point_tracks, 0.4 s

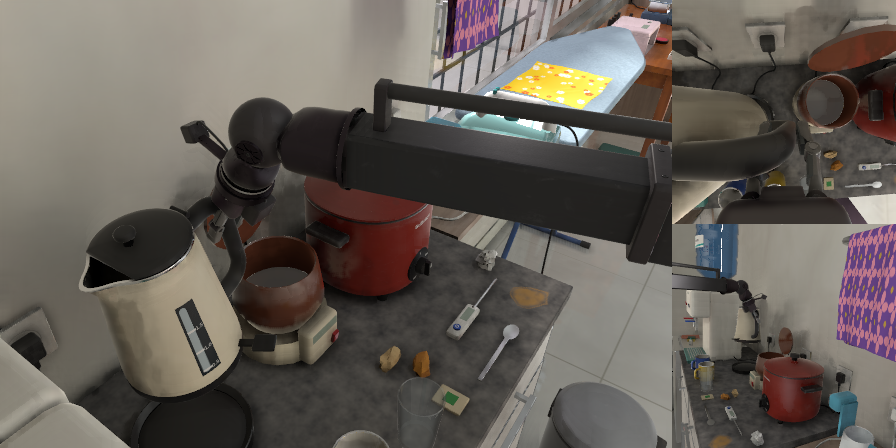R -146 4 768, -35 51 78, 61 -51 61, 26. Camera 779, 0 -81 -59
0: (245.9, 173.0, 0.675)
1: (211.7, 234.8, 0.754)
2: (237.0, 217.1, 0.782)

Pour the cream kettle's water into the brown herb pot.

0: (250.4, 173.6, 0.673)
1: (223.4, 230.1, 0.761)
2: (234.5, 222.4, 0.773)
